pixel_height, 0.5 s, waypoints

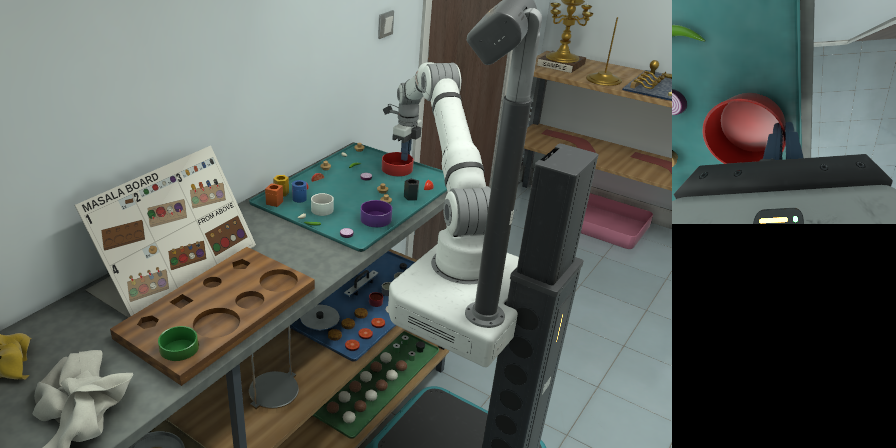R 244 1005 2109, 0 100 0, 60 0 80, 4. Base. Camera 1043, 0 52 86, 100 -1 0

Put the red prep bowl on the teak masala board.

R405152050500500500496
